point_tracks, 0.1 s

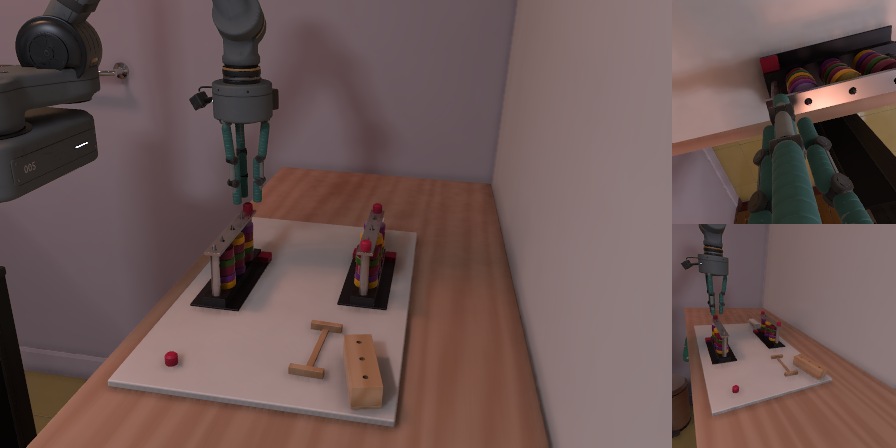R -162 -55 1067, -2 93 38, 34 36 -87, 26. Base. Camera 504, 3 -93 -38
0: (242.7, 126.7, 1.021)
1: (242.5, 188.5, 1.087)
2: (247.8, 196.7, 1.047)
base: (0.000, 0.000, 0.000)

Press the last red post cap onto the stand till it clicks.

0: (235.5, 123.0, 0.980)
1: (235.6, 187.4, 1.045)
2: (240.8, 196.0, 1.005)
